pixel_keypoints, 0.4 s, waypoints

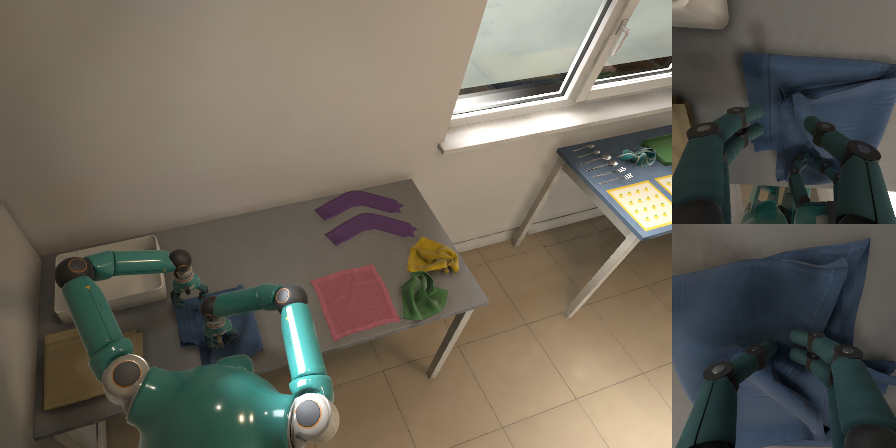R -396 411 1646, -5 64 76, -94 23 -26, 13, tips 0 -16 146, 12 14 146, -12 14 146. L -505 266 1649, -8 65 76, 94 -21 28, 44, tips 0 31 146, 12 -30 147, -12 -30 147. Base. Camera 1567, 7 -65 -76

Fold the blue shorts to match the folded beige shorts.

R376655495388677496375682494t500501500i500503501m500504501 L350584500366608501344616499t500500500i500500500m500499500 B500500500
